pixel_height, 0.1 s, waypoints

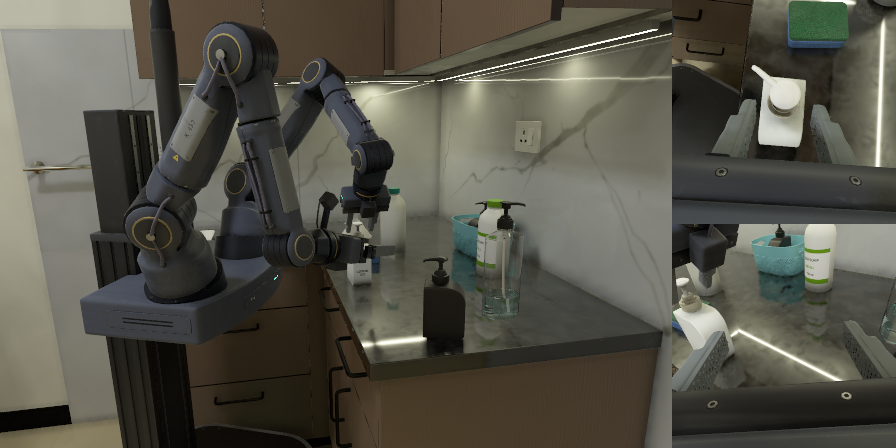R 59 253 893, 65 21 73, 75 0 -66, 101. L 53 260 1099, -12 82 56, 98 1 19, 48. Base. Camera 411, -1 22 97, 100 3 0

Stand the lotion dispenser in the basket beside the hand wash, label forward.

R367245158501499500500 L357233126500500499500 B500500500
